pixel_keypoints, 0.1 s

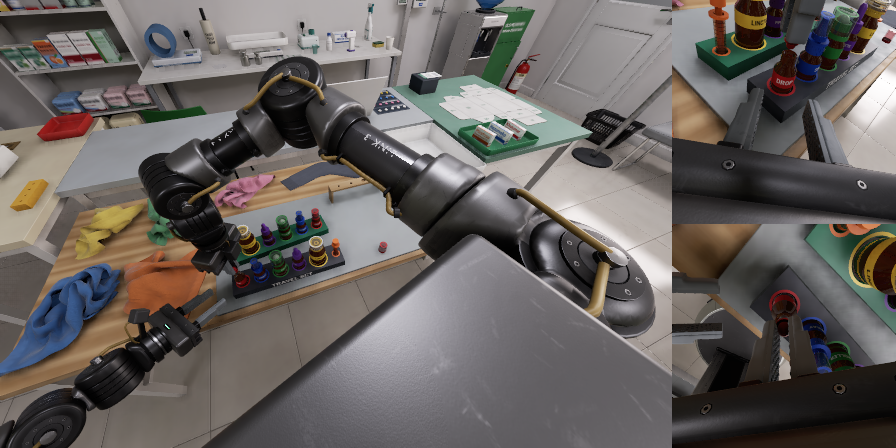R -269 113 581, -4 62 78, 20 -76 62, 10. L -308 191 568, 50 -44 75, 85 40 -33, 39. Base. Head -36 51. Camera 638, 0 -63 -78

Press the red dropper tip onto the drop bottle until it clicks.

R378524501394568506398559495 L328668500386620500371602500 B500500500
